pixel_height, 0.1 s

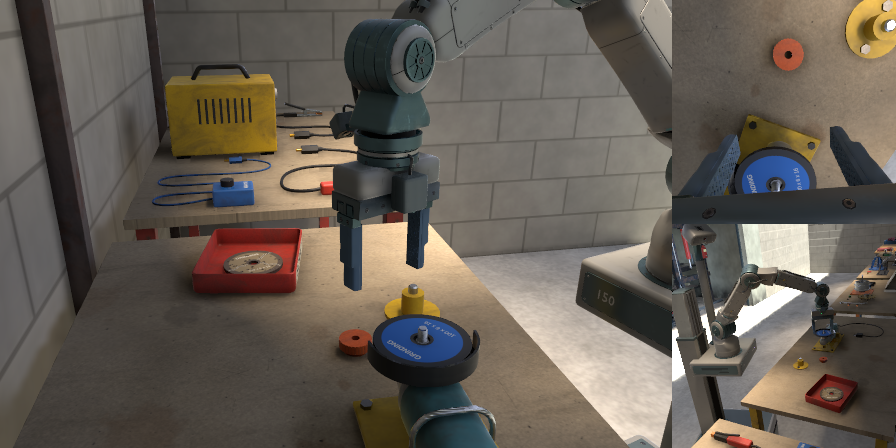R 53 276 578, 0 100 0, 81 0 59, 80. Camera 424, 0 36 93, 100 1 0

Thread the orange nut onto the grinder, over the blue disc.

R362259136500463500486
